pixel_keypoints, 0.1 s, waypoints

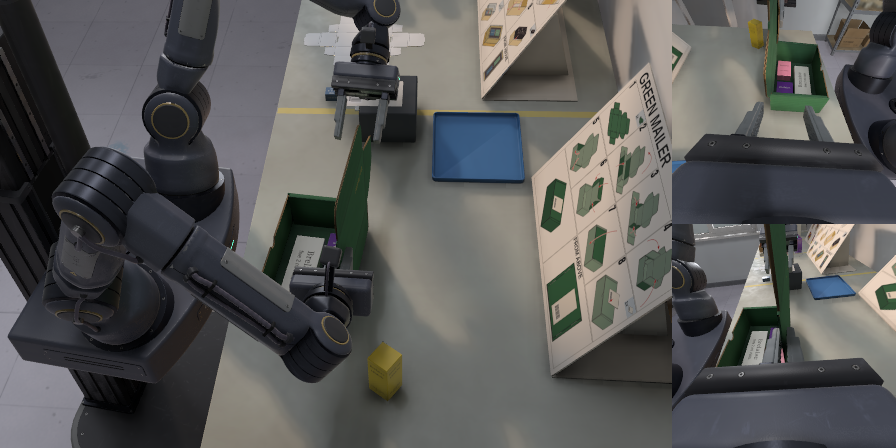R 9 48 1157, 15 -48 87, 99 6 -14, 8. L 38 -155 1335, -15 97 -16, -97 -12 19, 58. Base. Camera 1039, -6 -66 -74

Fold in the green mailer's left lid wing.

R493613499497545499512547500 L577284502544372486589379486 B500500500
